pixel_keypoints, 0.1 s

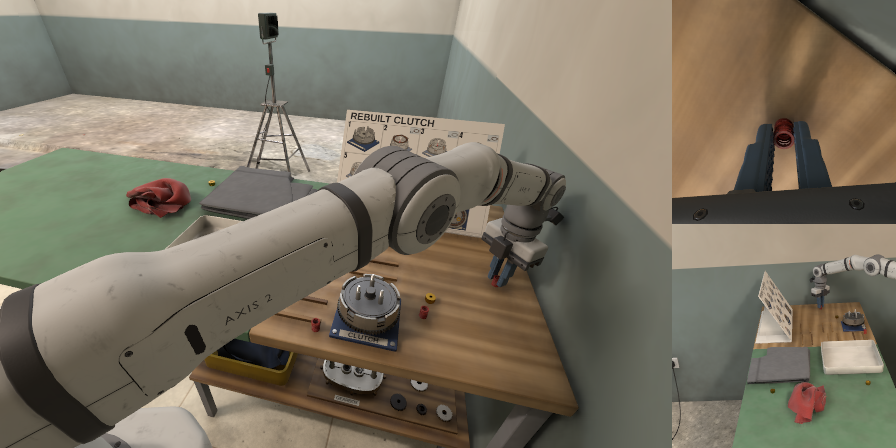R 358 118 705, -3 82 57, 42 52 -74, 15. Base. Camera 1333, 3 -82 -57

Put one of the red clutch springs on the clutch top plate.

R681507490658569483665577499
